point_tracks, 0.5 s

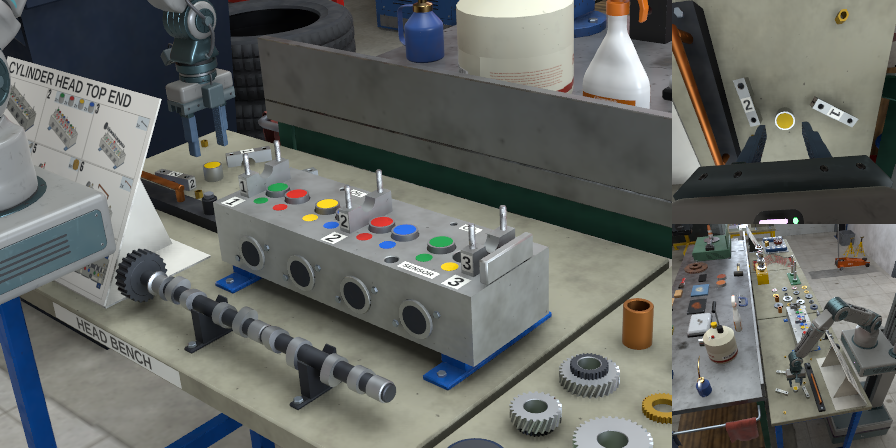R -223 -140 1852, 9 90 42, 71 -36 61, 50. Base. Camera 712, -9 -90 -43
0: (197.6, 77.0, 1.801)
1: (191.5, 149.1, 1.830)
2: (222.9, 136.6, 1.873)
base: (0.000, 0.000, 0.000)

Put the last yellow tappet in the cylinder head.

0: (198.0, 81.9, 1.804)
1: (192.0, 153.7, 1.835)
2: (223.3, 140.9, 1.878)
